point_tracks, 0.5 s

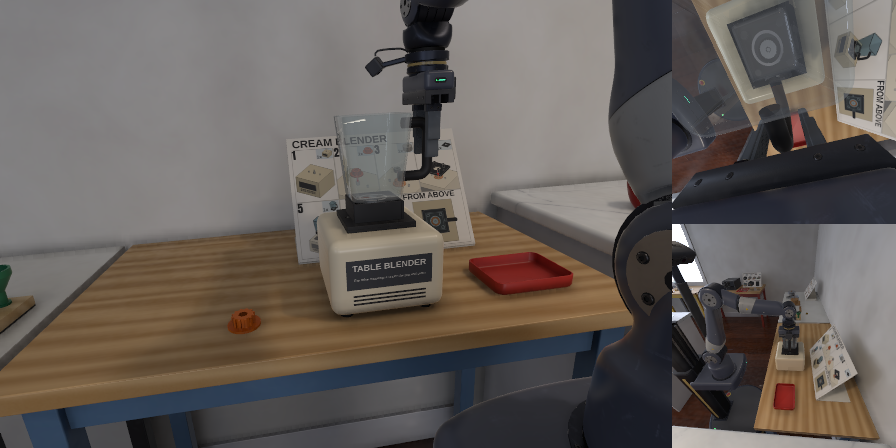R 154 -131 659, 5 95 29, -16 -28 95, 42. Camera 335, -5 -95 -29
0: (425.6, 72.8, 0.624)
1: (431.7, 149.0, 0.630)
2: (418.0, 145.6, 0.689)

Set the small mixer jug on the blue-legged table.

0: (425.8, 72.9, 0.624)
1: (427.0, 147.8, 0.650)
2: (422.7, 146.7, 0.669)
